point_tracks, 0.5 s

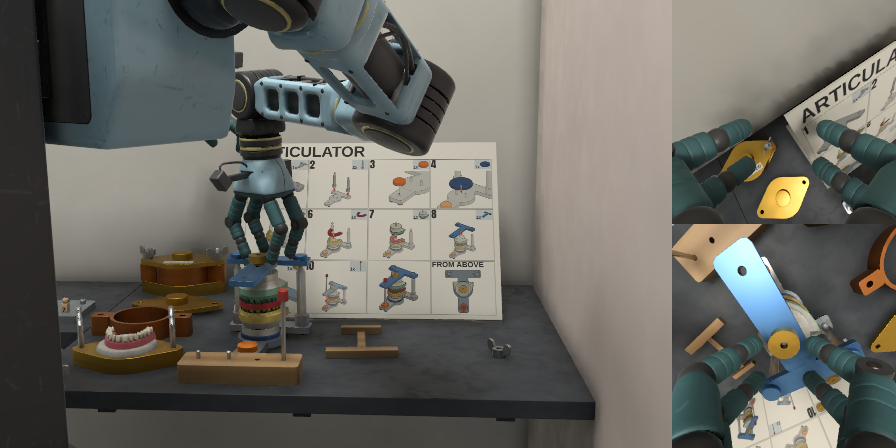R -98 36 1204, 4 97 22, -76 -11 64, 36, tips 19 -26 131, 19 26 131, -19 26 131, -19 -25 131. L -169 -137 1408, 32 67 67, 78 21 -59, 49, tips 18 33 116, 19 -33 116, -19 -32 116, -19 32 116. Base. Camera 398, -1 -98 -19
0: (261.3, 165.3, 1.178)
1: (280.7, 250.6, 1.186)
2: (252.9, 245.6, 1.222)
3: (0.019, -0.026, 0.131)
4: (0.019, 0.026, 0.131)
5: (-0.019, 0.026, 0.131)
6: (-0.019, -0.025, 0.131)
10: (203.9, 85.2, 1.328)
11: (249.3, 144.3, 1.388)
12: (220.1, 137.9, 1.429)
13: (0.018, 0.033, 0.116)
14: (0.019, -0.033, 0.116)
15: (-0.019, -0.032, 0.116)
16: (-0.019, 0.032, 0.116)
base: (0.000, 0.000, 0.000)

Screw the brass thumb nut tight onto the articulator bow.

0: (251.2, 165.3, 1.178)
1: (269.7, 245.5, 1.220)
2: (234.0, 250.3, 1.192)
4: (0.019, 0.027, 0.131)
5: (-0.019, 0.025, 0.131)
10: (203.9, 85.4, 1.328)
11: (249.3, 144.4, 1.388)
12: (220.0, 138.0, 1.429)
13: (0.019, 0.032, 0.116)
16: (-0.019, 0.032, 0.117)
